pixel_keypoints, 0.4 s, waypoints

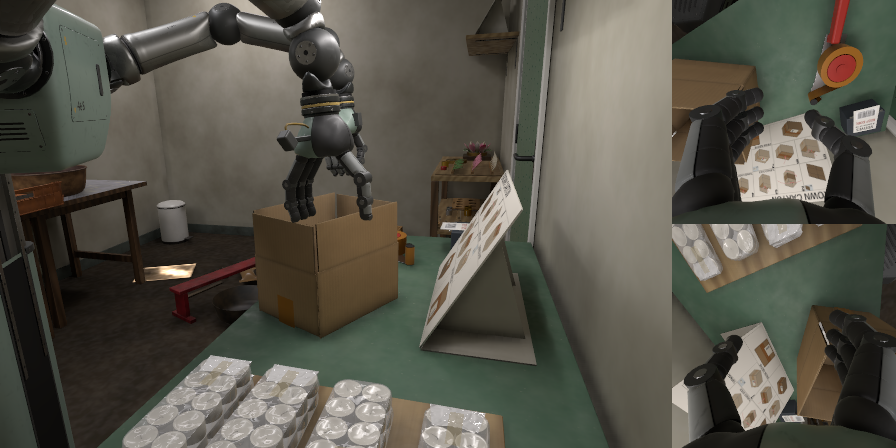R -6 -23 702, 11 97 20, -84 -2 54, 100, tips 0 -60 145, 23 58 146, 0 58 147, -23 58 147. L 36 -146 1135, 12 98 17, 70 -21 69, 48, tips 0 34 145, 23 -32 147, 0 -32 147, -23 -32 146. Base. Camera 427, -3 -96 -26

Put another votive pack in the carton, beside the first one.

R497447321546585337463573331t500500500i500500500m500500500r500500500 L507344500523412502503417497t500500500i500500500m500500500r500500500 B500500500
